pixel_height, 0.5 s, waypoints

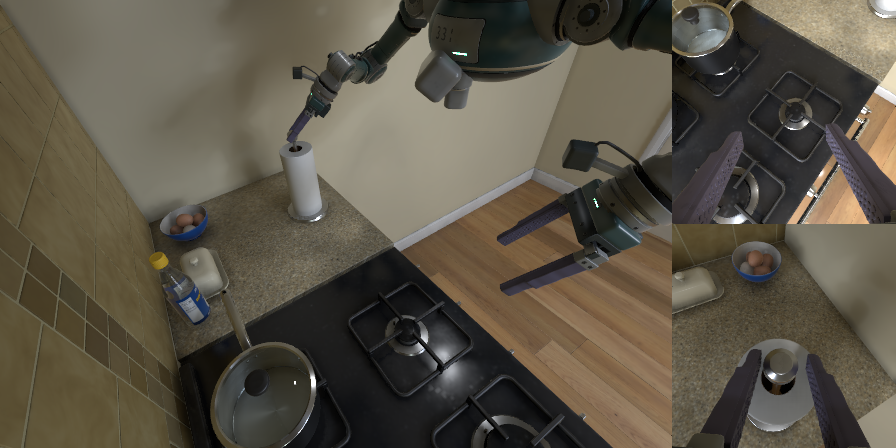R -169 400 849, -69 72 2, 2 -1 100, 43. L 208 359 293, -55 81 20, 30 -3 95, 80. Camera 685, -7 67 74, 99 10 0

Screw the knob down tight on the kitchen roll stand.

R292134281513440445500 L508260326
